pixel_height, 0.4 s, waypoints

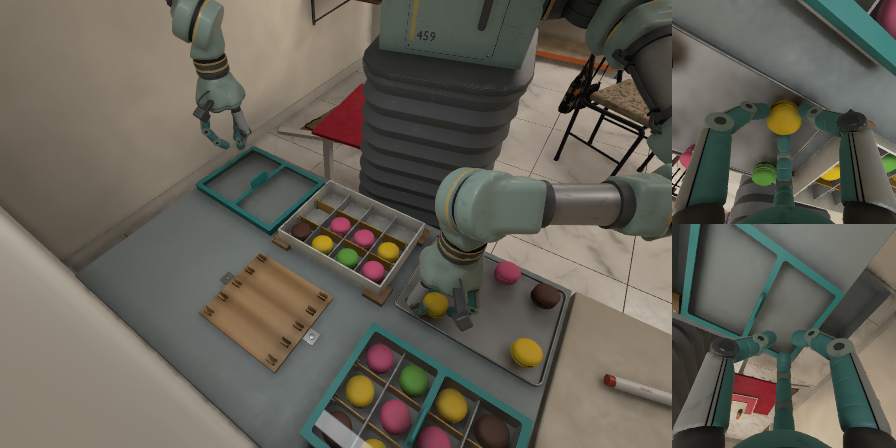R -233 433 627, 0 100 0, -80 0 60, 21, tips 0 -19 147, 16 9 146, -16 9 147. L 160 522 280, 0 100 0, -91 0 -42, 38, tips 0 27 147, 23 -13 147, -23 -13 147. Base. Camera 553, -2 75 66, 100 2 0

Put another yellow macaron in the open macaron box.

R233139119500500500501t500500500i500500500m500500500 L438287069500500500485t500497499i496502498m505503498 B500500500
